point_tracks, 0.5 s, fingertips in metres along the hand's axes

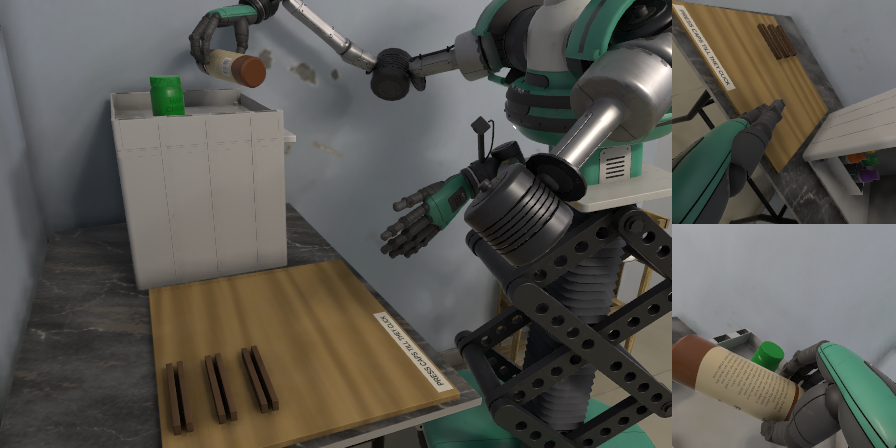R -228 -314 999, -19 98 1, -71 -13 -69, 45, tips 17 14 125, 21 74 125, 4 75 125, -13 73 122, -27 75 109. L 103 -38 946, -84 3 54, 36 -71 61, 30, tips 56 -104 75, 27 -144 97, 4 -153 102, -17 -144 98, -40 -123 85. Base. Camera 1146, 1 -93 -37
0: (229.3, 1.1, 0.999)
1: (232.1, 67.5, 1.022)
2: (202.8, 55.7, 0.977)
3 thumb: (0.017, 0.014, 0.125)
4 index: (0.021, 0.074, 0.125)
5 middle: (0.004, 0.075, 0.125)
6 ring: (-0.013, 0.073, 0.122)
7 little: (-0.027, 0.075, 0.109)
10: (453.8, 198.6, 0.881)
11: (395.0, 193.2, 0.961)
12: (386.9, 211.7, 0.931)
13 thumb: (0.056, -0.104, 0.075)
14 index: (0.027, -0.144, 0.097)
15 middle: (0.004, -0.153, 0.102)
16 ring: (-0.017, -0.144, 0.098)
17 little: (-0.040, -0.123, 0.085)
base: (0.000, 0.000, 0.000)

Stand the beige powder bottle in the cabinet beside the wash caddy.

0: (262.3, 6.2, 1.017)
1: (244.7, 65.8, 1.020)
2: (229.0, 50.2, 0.978)
3 thumb: (0.014, 0.051, 0.115)
4 index: (0.020, 0.054, 0.121)
5 middle: (0.004, 0.066, 0.123)
6 ring: (-0.012, 0.068, 0.121)
7 little: (-0.027, 0.073, 0.109)
10: (454.0, 198.5, 0.881)
11: (395.1, 193.2, 0.961)
12: (387.1, 211.7, 0.931)
